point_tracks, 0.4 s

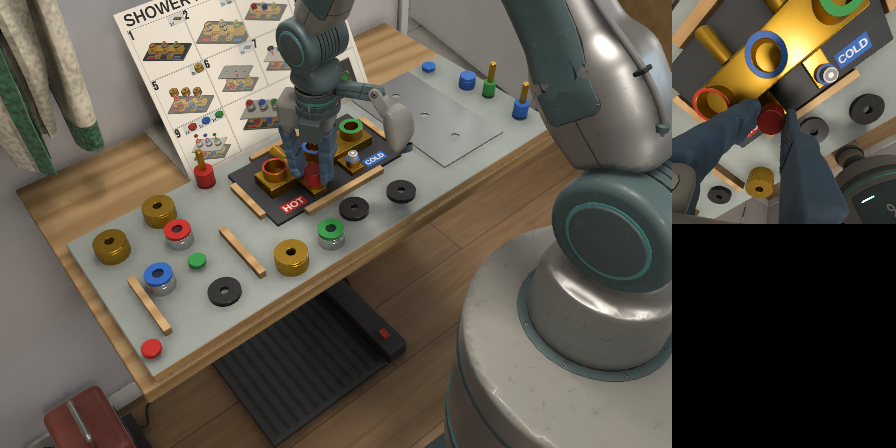R -22 -83 1043, 4 68 73, 95 19 -23, 30. Camera 773, -4 -68 -73
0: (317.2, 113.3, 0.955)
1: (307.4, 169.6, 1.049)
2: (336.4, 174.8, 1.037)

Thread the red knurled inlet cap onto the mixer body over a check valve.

0: (311.2, 118.0, 0.950)
1: (313.1, 169.6, 1.050)
2: (319.4, 185.3, 1.023)
